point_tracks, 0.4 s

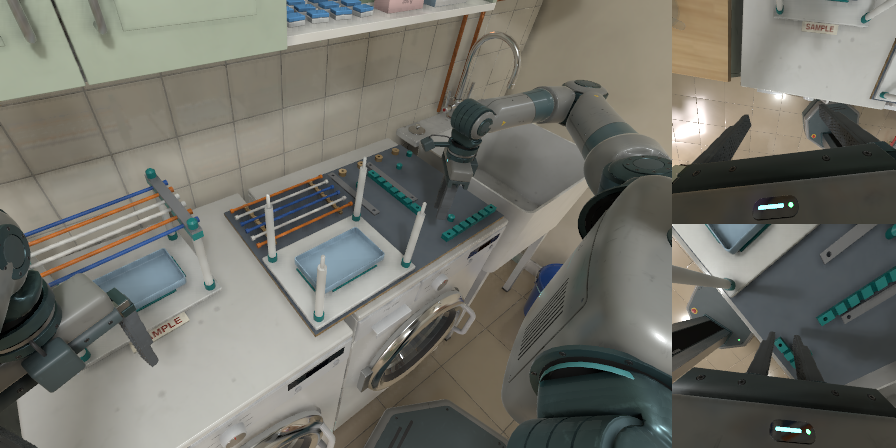R 276 -38 967, -7 73 68, 11 -67 73, 33. L -285 209 433, -7 71 70, 57 -55 61, 128. Base. Camera 736, 7 -71 -70
0: (452.7, 171.1, 0.885)
1: (440.6, 215.2, 0.947)
2: (438.6, 202.2, 0.986)
10: (45.1, 352.1, 0.349)
11: (149.6, 351.7, 0.478)
12: (26.3, 457.7, 0.388)
base: (0.000, 0.000, 0.000)

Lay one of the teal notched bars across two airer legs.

0: (483.0, 175.4, 0.942)
1: (475.6, 216.2, 1.009)
2: (461.0, 204.2, 1.042)
10: (45.4, 352.0, 0.349)
11: (149.7, 351.6, 0.478)
12: (26.4, 457.6, 0.388)
